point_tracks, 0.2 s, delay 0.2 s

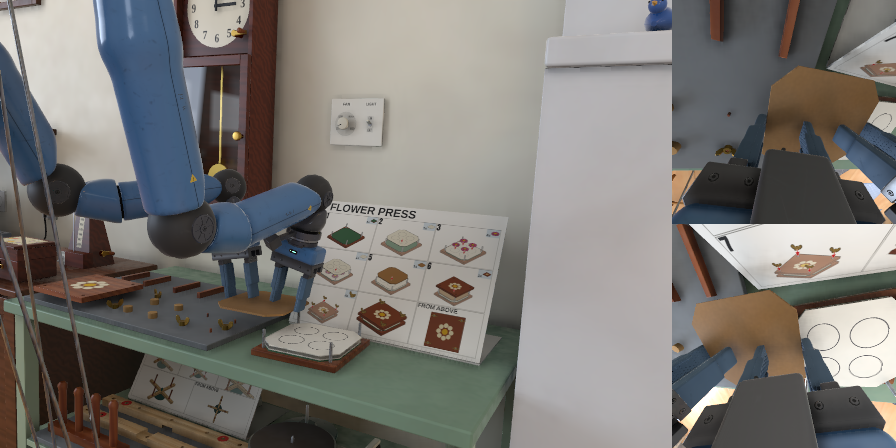R -97 153 1103, -24 95 21, 87 30 -40, 48. L -199 144 1152, 12 99 3, 89 -10 -44, 48. Base. Camera 1105, 5 -99 -12
0: (300.3, 243.0, 1.078)
1: (273.3, 293.0, 1.117)
2: (301.0, 305.0, 1.090)
10: (233.5, 234.7, 1.149)
11: (254.0, 290.4, 1.137)
12: (227.9, 291.7, 1.167)
base: (0.000, 0.000, 0.000)

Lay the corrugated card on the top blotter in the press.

0: (338.9, 250.7, 1.014)
1: (309.0, 303.8, 1.051)
2: (339.3, 316.3, 1.026)
10: (266.5, 241.1, 1.080)
11: (289.6, 300.0, 1.069)
12: (261.0, 301.7, 1.098)
base: (0.000, 0.000, -0.001)
